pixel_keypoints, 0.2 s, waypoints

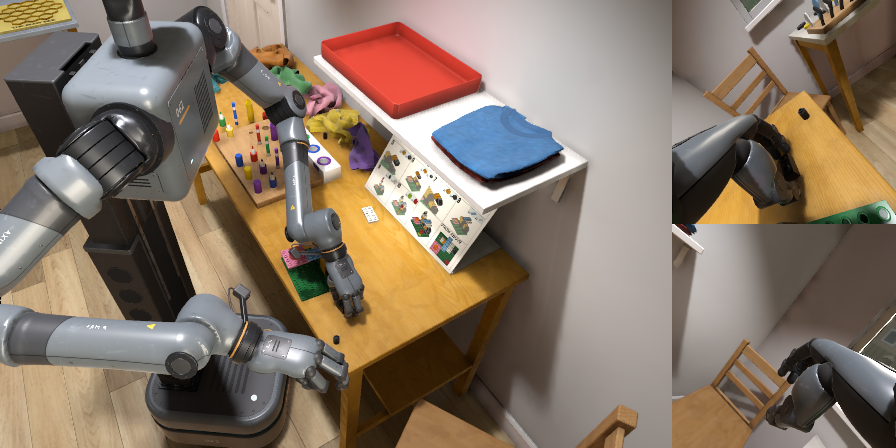R -19 252 793, 46 68 57, 86 -16 -49, 44, tips 17 16 124, 26 77 125, 6 77 125, -13 40 67. L 17 204 1225, 1 69 72, -57 -59 57, 44, tips 17 -17 124, 26 -77 125, 6 -77 125, -13 -40 67. Base. Camera 1045, 1 -69 -72

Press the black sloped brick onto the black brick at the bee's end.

R450667500470726501505725498t500500500i500500500r500500499 L506575502501609497511627506t500492500i499507500m500507500r500500499 B500500500
